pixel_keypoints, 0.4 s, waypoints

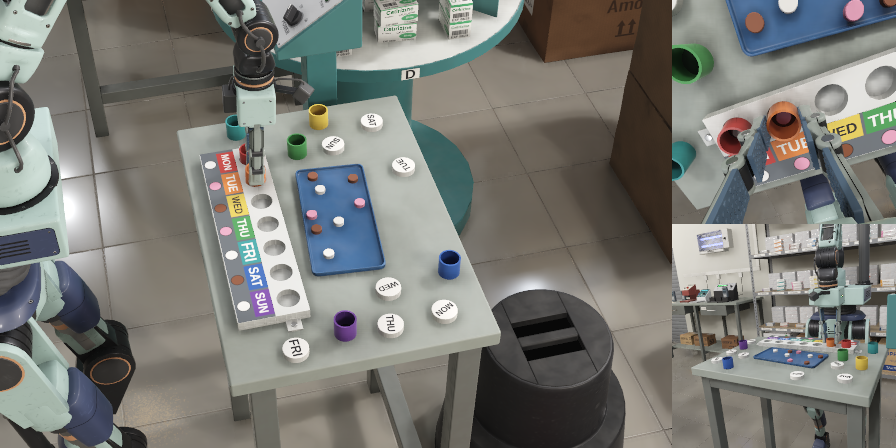R -138 -100 1911, -4 72 69, 15 69 -71, 33. Camera 1329, -1 -71 -71

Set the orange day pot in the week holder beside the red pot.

R413333501416401500419428502
